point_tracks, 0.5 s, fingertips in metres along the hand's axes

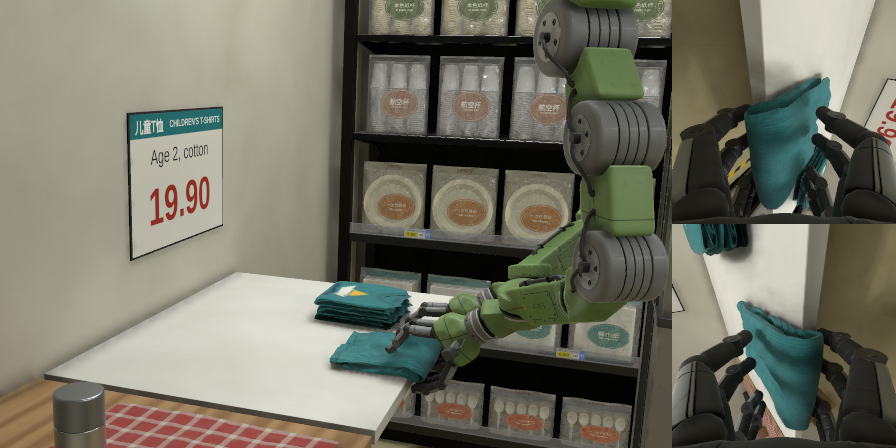R 167 242 1545, -81 53 24, 54 84 -3, 69, tips 18 -43 147, 18 43 147, -18 42 147, -18 -43 147. L 134 260 1446, -73 49 47, -54 -84 3, 69, tips 18 43 146, 18 -42 147, -18 -42 147, -18 43 147. Base. Camera 544, 3 -98 -19
0: (470.4, 314.3, 1.516)
1: (406.6, 325.7, 1.546)
2: (431.1, 363.7, 1.543)
3 thumb: (0.018, -0.043, 0.147)
4 index: (0.018, 0.043, 0.147)
5 middle: (-0.018, 0.042, 0.147)
6 ring: (-0.018, -0.043, 0.147)
10: (459.4, 335.5, 1.389)
11: (394.1, 342.7, 1.447)
12: (420.4, 383.1, 1.444)
13 thumb: (0.018, 0.043, 0.146)
14 index: (0.018, -0.042, 0.147)
15 middle: (-0.018, -0.042, 0.147)
16 ring: (-0.018, 0.043, 0.147)
base: (0.000, 0.000, 0.000)

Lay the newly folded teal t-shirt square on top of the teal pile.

0: (466.7, 305.6, 1.516)
1: (405.3, 323.0, 1.546)
2: (430.0, 356.3, 1.542)
3 thumb: (0.019, -0.040, 0.147)
4 index: (0.018, 0.040, 0.147)
5 middle: (-0.018, 0.040, 0.147)
6 ring: (-0.018, -0.040, 0.147)
10: (455.2, 326.1, 1.388)
11: (392.5, 339.8, 1.446)
12: (419.2, 375.5, 1.442)
13 thumb: (0.018, 0.040, 0.147)
14 index: (0.018, -0.040, 0.147)
15 middle: (-0.018, -0.040, 0.147)
16 ring: (-0.018, 0.040, 0.147)
